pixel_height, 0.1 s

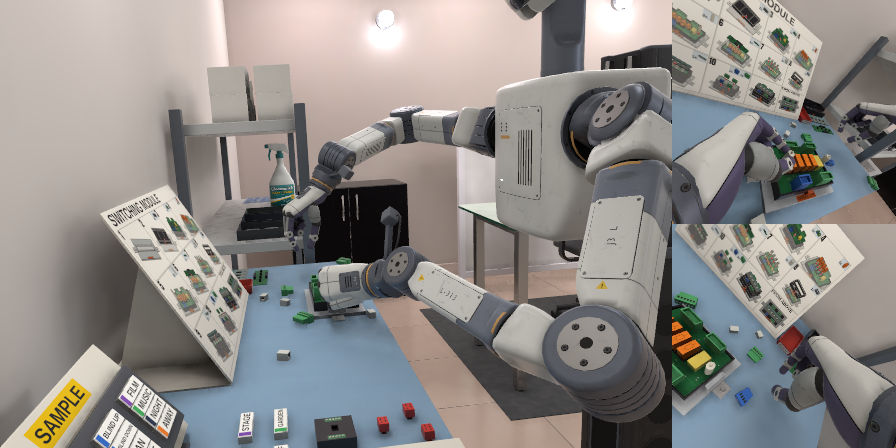R -92 253 1154, 0 100 0, -93 0 -36, 9, tips 15 30 124, 15 64 125, 6 44 74, -10 40 66, -21 39 60. L -17 283 941, -11 37 92, 99 0 12, 0, tips 16 -37 124, 16 -58 126, 6 -44 66, -10 -42 59, -21 -41 54. Base. Camera 351, -1 18 98, 100 6 0

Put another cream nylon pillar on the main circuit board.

R302244098500500500499t499500500i499499500m500500500r500500499l500500500 L334282065499500501500t501494498i501505498m500500500r500500500l500500500 B500500500
